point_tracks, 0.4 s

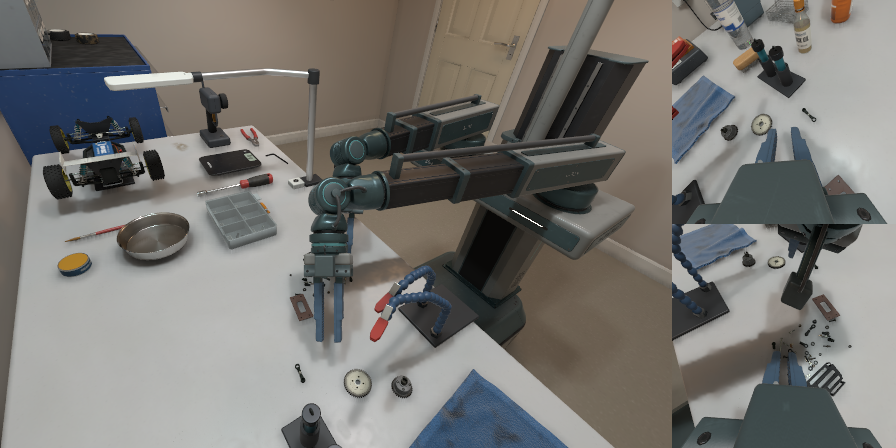R 17 73 728, -4 100 -3, -100 -4 5, 10. L -12 189 548, 0 99 -12, -98 3 19, 20. Camera 1277, 9 -79 -61
0: (344.8, 202.5, 0.732)
1: (349.2, 255.2, 0.728)
2: (336.0, 254.6, 0.729)
10: (327.9, 262.8, 0.563)
11: (316.7, 332.7, 0.552)
12: (339.4, 333.6, 0.544)

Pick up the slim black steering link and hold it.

0: (344.8, 202.6, 0.733)
1: (349.2, 255.2, 0.728)
2: (336.0, 254.6, 0.729)
10: (290.3, 283.8, 0.525)
11: (292.8, 359.4, 0.518)
12: (316.1, 351.6, 0.531)
